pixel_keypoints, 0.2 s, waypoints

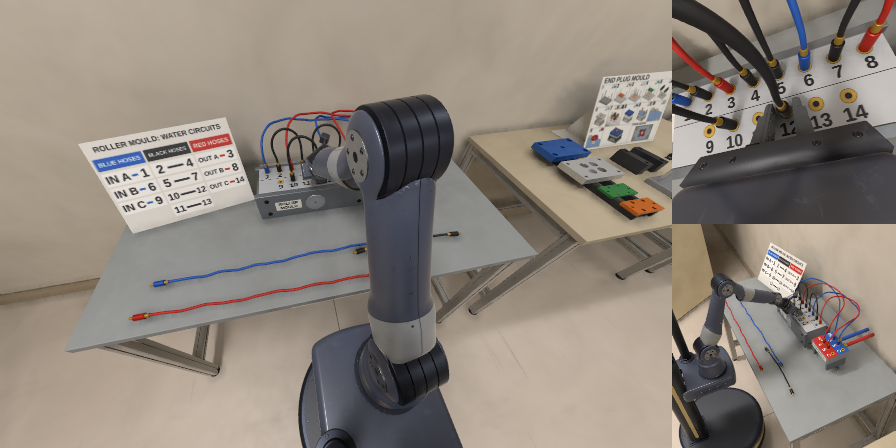R -65 -178 788, -15 -10 98, 98 -16 13, 25. Base. Head -11 50. Camera 1424, 0 -64 -77

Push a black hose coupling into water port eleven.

R483416500474424500487422500 B500500500 E504500
